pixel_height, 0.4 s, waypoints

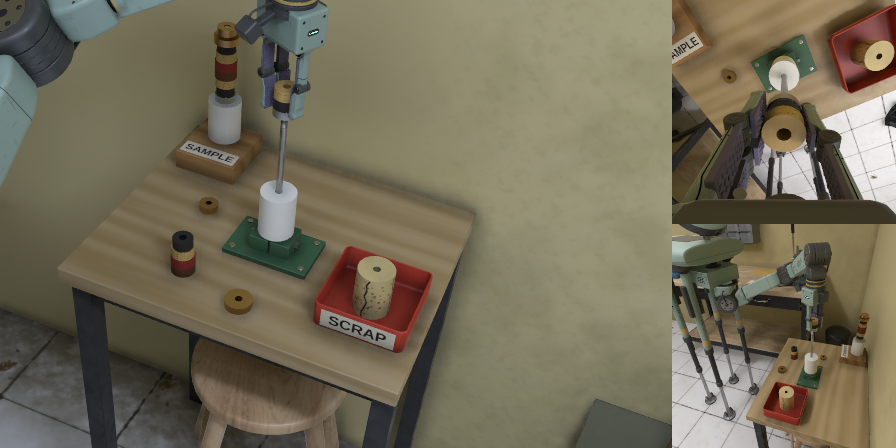R -3 643 1034, 0 100 0, 68 0 -74, 33. Camera 920, 7 64 77, 99 -10 0

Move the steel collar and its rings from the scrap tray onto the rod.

R284104267500500499467
